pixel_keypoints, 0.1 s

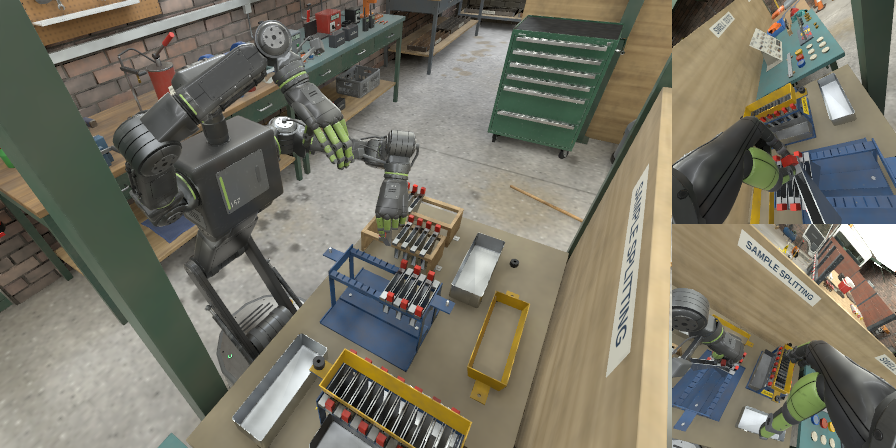R -19 -154 774, 4 75 66, 77 40 -50, 96, tips 15 -12 123, 21 106 124, 4 106 125, -13 107 122, -28 104 102. L 124 17 964, 4 75 67, 25 -65 72, 4, tips 15 -32 125, 16 -57 125, 6 -45 63, -10 -43 56, -22 -42 51. Base. Camera 1024, -5 -74 -67

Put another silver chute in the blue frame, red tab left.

R486305500470376500511401500t500500500 L542473475541525473540531480t501488496i501509497r499500501l501501501 B500500500
